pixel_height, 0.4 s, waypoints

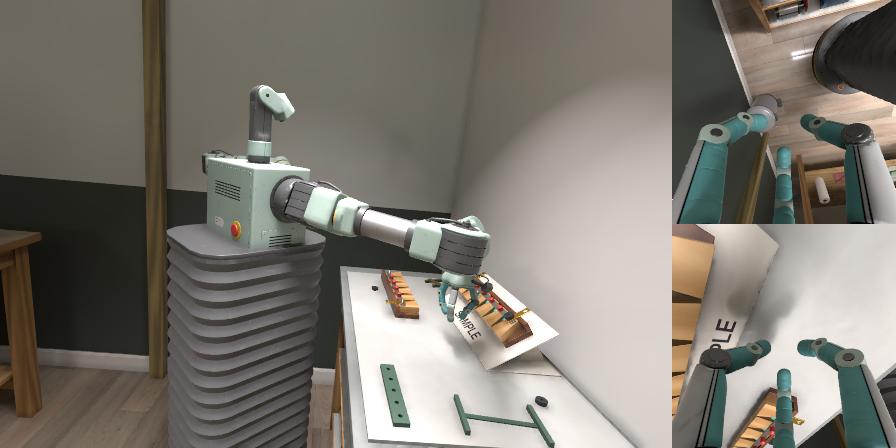R 371 434 956, 0 100 0, -100 0 0, 36, tips 0 -26 147, 22 13 146, -23 13 146. L -218 349 1541, 0 100 0, 33 0 -95, 44, tips 0 30 147, 26 -15 147, -26 -15 147. Base. Camera 547, 2 21 98, 100 -9 0

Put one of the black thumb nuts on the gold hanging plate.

R500342112500497500501t500500500i499500500m500500500 L277222198500500500499t500499500i500500500m500500500 B500500500
